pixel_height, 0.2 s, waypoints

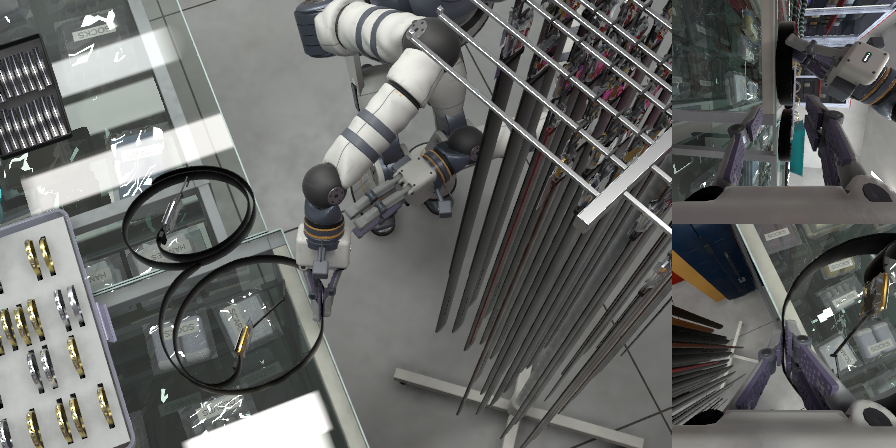R -45 1522 538, -4 84 -53, -100 0 7, 3. L 21 1529 692, -80 11 -59, -9 -99 -6, 54. Camera 1559, -1 91 41, 100 1 0

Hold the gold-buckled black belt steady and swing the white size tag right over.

R327301039501500500532 L361221031500500500500
